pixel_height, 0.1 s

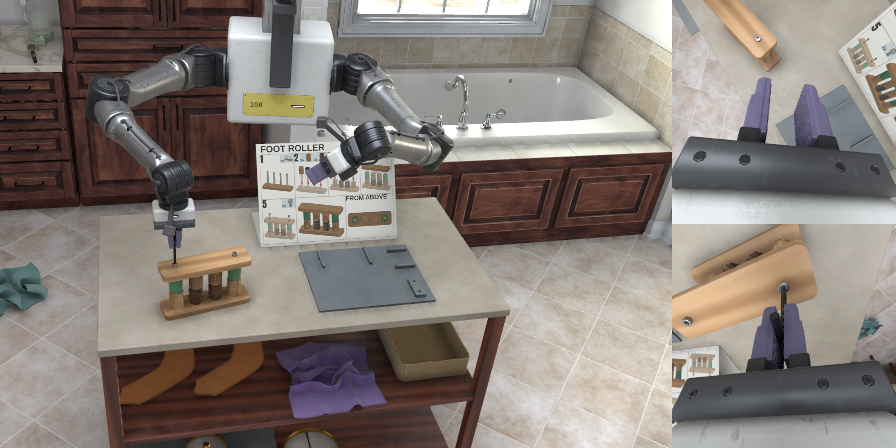R -302 1061 1519, -1 100 0, -97 -1 -26, 5. L 30 900 1610, -71 68 18, 41 19 89, 26. Base. Camera 1281, 5 54 84, 100 -9 0

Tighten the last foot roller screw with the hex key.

R173239221500561500495 L315173381 B500500500
